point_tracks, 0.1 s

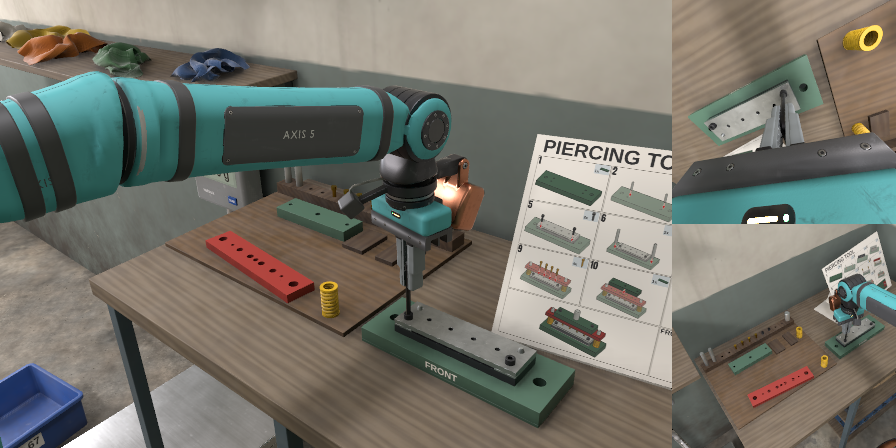R 105 76 861, 7 89 44, -57 -33 75, 6. Base. Camera 572, -6 -89 -45
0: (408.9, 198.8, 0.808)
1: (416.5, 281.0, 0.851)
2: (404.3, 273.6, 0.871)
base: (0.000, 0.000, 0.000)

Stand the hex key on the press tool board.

0: (409.4, 198.4, 0.807)
1: (415.4, 279.2, 0.854)
2: (405.0, 273.9, 0.868)
